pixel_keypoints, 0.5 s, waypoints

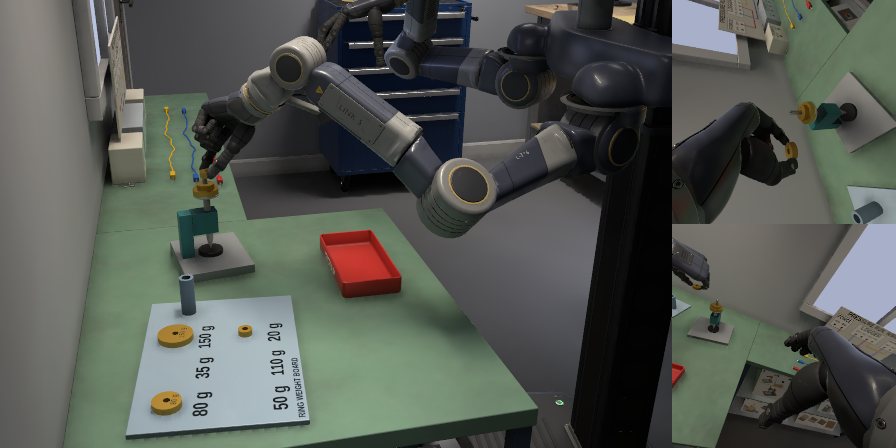R 31 -333 1471, -19 97 15, -98 -17 -14, 96, tips 15 -12 123, 21 106 124, 4 106 125, -13 107 122, -28 104 102. L -204 -91 1196, -52 85 7, 46 34 -82, 12, tips 15 -27 124, 15 -64 126, 7 -44 68, -10 -41 60, -21 -40 54. Base. Camera 583, 0 -92 -39

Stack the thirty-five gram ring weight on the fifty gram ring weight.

R527156500543256500486239500 L407306544371398552368393544t501495499i501505499m500500500r500500500l500500500 B500500500
